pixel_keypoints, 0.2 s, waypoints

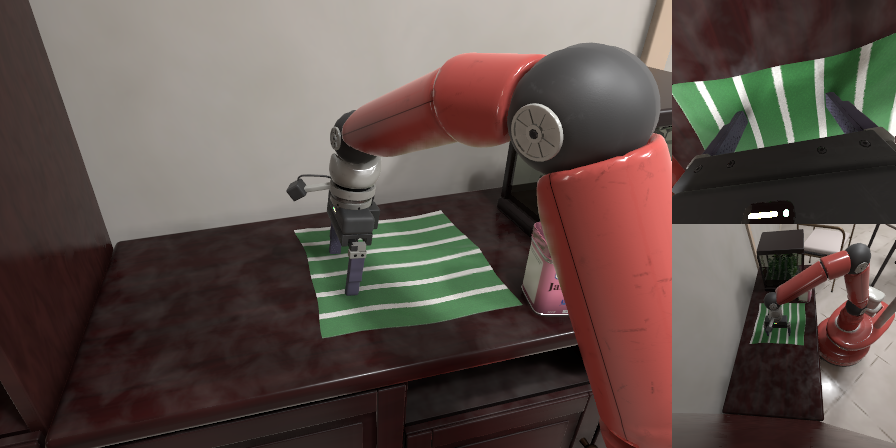R 12 70 762, -9 87 48, -22 -49 85, 110. Camera 1030, -4 -86 -50

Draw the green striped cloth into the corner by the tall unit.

R496471495
